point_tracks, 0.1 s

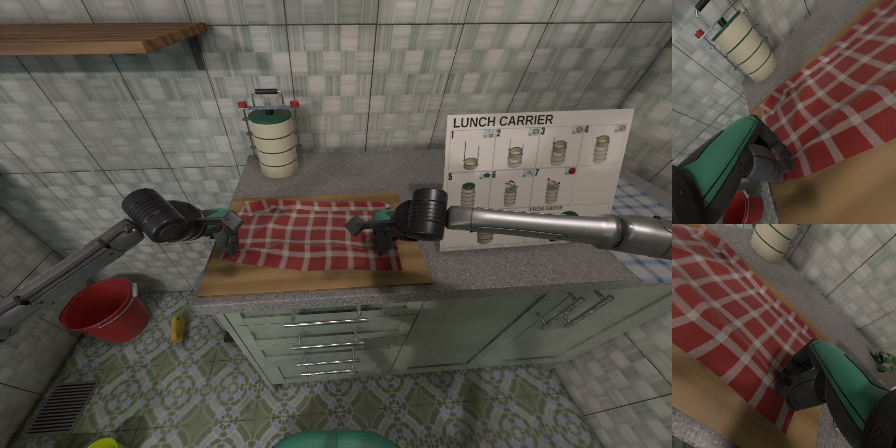R 100 58 560, -1 72 69, -15 -68 71, 0, tips 16 40 123, 16 55 124, 7 45 63, -10 43 56, -22 42 51. L -236 53 560, 2 71 70, -5 70 -71, 0, tips 15 -38 125, 17 -53 126, 6 -45 63, -10 -42 56, -22 -41 51. Base. Head 0 40. Camera 1363, 0 -72 -69
0: (386.7, 208.3, 0.477)
1: (379.9, 251.6, 0.553)
2: (377.5, 245.0, 0.567)
3: (0.016, 0.040, 0.123)
4: (0.016, 0.055, 0.124)
5: (0.007, 0.045, 0.063)
6: (-0.010, 0.043, 0.056)
7: (-0.022, 0.042, 0.051)
10: (213.0, 206.5, 0.476)
11: (230.9, 249.5, 0.553)
12: (234.0, 242.8, 0.568)
13: (0.015, -0.038, 0.125)
14: (0.017, -0.053, 0.126)
15: (0.006, -0.045, 0.063)
16: (-0.010, -0.042, 0.056)
17: (-0.022, -0.041, 0.051)
base: (0.000, 0.000, 0.000)
head: (0.002, 0.697)

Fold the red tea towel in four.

0: (387.0, 208.0, 0.478)
1: (380.2, 251.3, 0.554)
2: (377.8, 244.7, 0.568)
3: (0.017, 0.051, 0.119)
4: (0.018, 0.043, 0.119)
10: (213.3, 207.2, 0.477)
11: (231.1, 250.1, 0.554)
12: (234.1, 243.4, 0.568)
13: (0.017, -0.060, 0.117)
14: (0.020, -0.032, 0.117)
16: (-0.010, -0.043, 0.056)
17: (-0.021, -0.041, 0.051)
head: (0.000, 0.697)
